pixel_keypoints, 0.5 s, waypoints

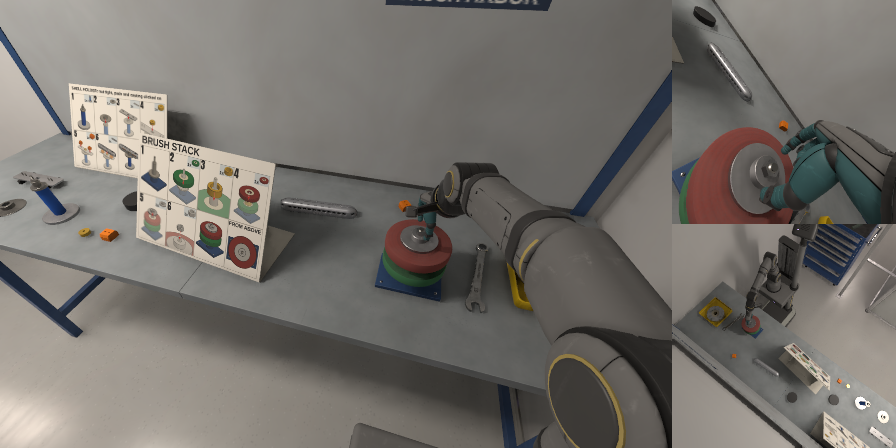R 191 7 647, 0 73 68, 3 -68 73, 31, tips 11 11 104, 13 71 105, 6 37 58. Base. Head 16 43. Camera 625, 0 -73 -68

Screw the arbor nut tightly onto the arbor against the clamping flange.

R656410397618500392612471412t501493500i500505500m500500504 B500500500 E499500
